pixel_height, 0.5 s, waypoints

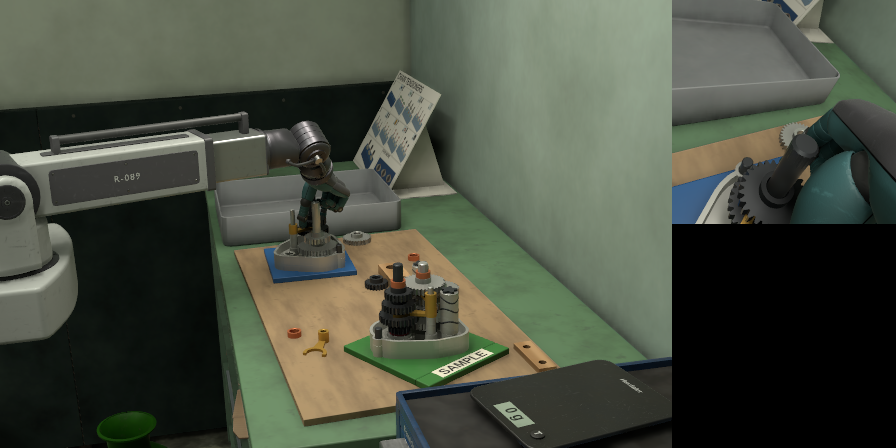R -70 593 1871, -27 95 16, 59 3 81, 30, tips 16 11 122, 16 78 123, 7 33 70, -8 29 64, -17 31 57. Base. Camera 695, -1 31 95, 100 4 0

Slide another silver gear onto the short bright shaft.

R312182179500500500499t499502500i499503500m500503515r499501511l500500509 B500500500
